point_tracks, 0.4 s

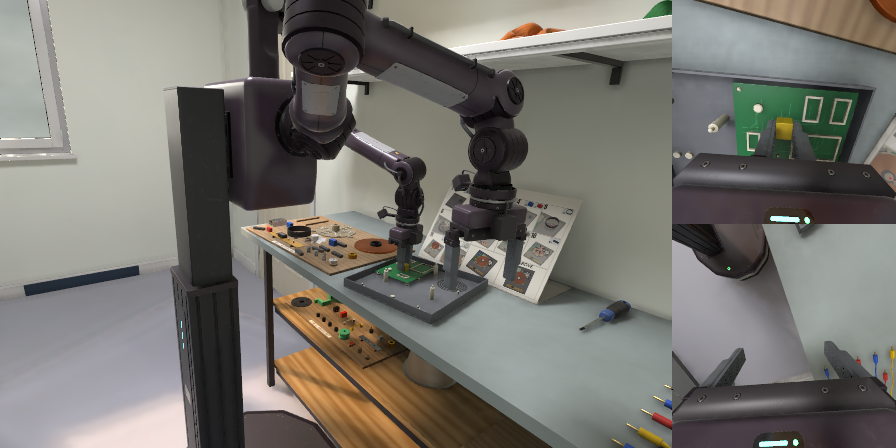R 241 88 644, -2 96 27, 94 -7 33, 110. L 204 123 1169, -3 96 27, 71 -17 69, 21. Base. Camera 466, 2 -96 -27
0: (489.2, 205.3, 0.612)
1: (446.9, 280.6, 0.623)
2: (511.0, 271.4, 0.666)
10: (405.9, 225.5, 1.137)
11: (406.9, 262.2, 1.183)
12: (398.8, 265.6, 1.155)
base: (0.000, 0.000, 0.000)

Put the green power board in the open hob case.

0: (489.1, 205.3, 0.612)
1: (446.7, 280.7, 0.623)
2: (510.8, 271.4, 0.666)
10: (405.9, 227.1, 1.138)
11: (408.3, 263.1, 1.190)
12: (397.3, 267.7, 1.151)
